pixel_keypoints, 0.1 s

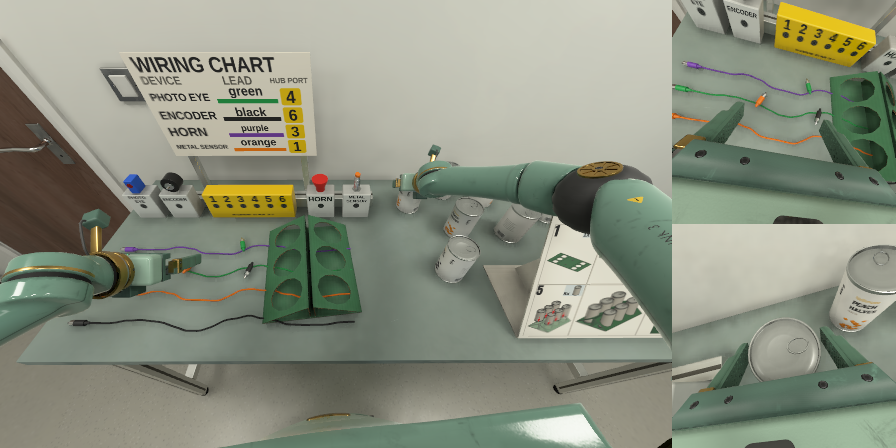R 242 -125 786, 3 -10 99, 100 3 -3, 96. L -348 74 509, 0 -1 100, 100 0 0, 106. Base. Camera 1448, 0 -66 -75

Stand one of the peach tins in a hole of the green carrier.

R586437502554440502593441501 L281569499 B500500500
